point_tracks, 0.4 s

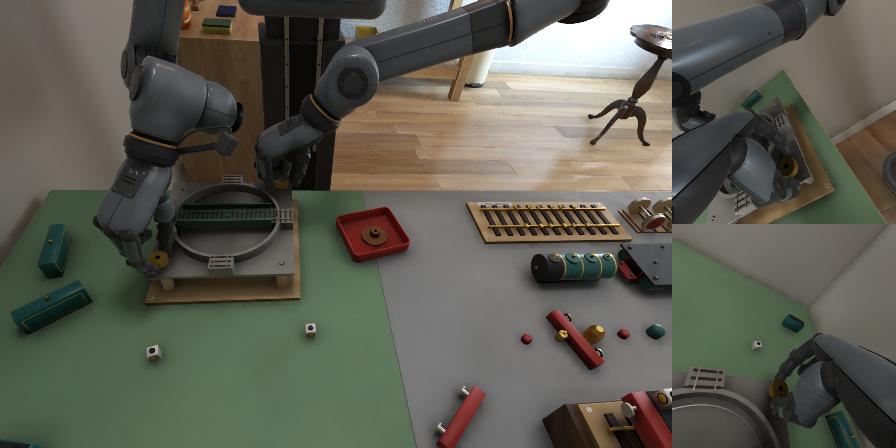R -255 45 531, -8 70 71, -41 62 -67, 8, tips 16 30 123, 25 64 124, 6 45 63, -14 42 56. L -97 -79 669, -8 70 71, 98 -7 18, 18, tips 17 -22 124, 26 -70 125, 6 -43 75, -13 -40 67. Base. Camera 510, 9 -70 -71
0: (128.2, 189.5, 0.447)
1: (161.3, 248.1, 0.541)
2: (146.7, 261.5, 0.522)
3: (0.016, 0.030, 0.123)
4: (0.025, 0.064, 0.124)
5: (0.006, 0.045, 0.063)
6: (-0.014, 0.042, 0.056)
10: (278.7, 117.6, 0.585)
11: (291.2, 178.0, 0.673)
12: (269.8, 179.1, 0.666)
13: (0.017, -0.022, 0.124)
14: (0.026, -0.070, 0.125)
15: (0.006, -0.043, 0.075)
16: (-0.013, -0.040, 0.067)
base: (0.000, 0.000, 0.000)

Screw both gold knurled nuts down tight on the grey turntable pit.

0: (129.3, 189.5, 0.447)
1: (161.8, 251.6, 0.537)
2: (147.1, 257.2, 0.528)
3: (0.019, 0.044, 0.119)
4: (0.024, 0.051, 0.120)
5: (0.006, 0.044, 0.064)
6: (-0.013, 0.042, 0.057)
10: (279.6, 118.0, 0.584)
11: (287.1, 176.4, 0.675)
12: (274.7, 182.0, 0.661)
13: (0.017, -0.030, 0.124)
14: (0.024, -0.063, 0.125)
16: (-0.013, -0.040, 0.066)
